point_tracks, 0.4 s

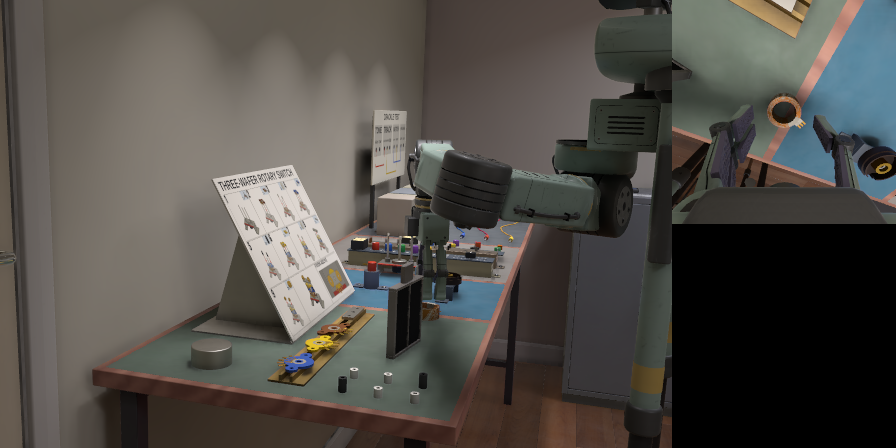R 176 119 1363, -2 99 16, -13 -16 98, 75. Base. Camera 1141, 2 -99 -16
0: (429.4, 223.6, 1.344)
1: (433.1, 291.7, 1.316)
2: (420.6, 279.4, 1.410)
base: (0.000, 0.000, 0.000)

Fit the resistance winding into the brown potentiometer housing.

0: (429.4, 225.5, 1.345)
1: (432.2, 292.7, 1.323)
2: (421.3, 282.0, 1.405)
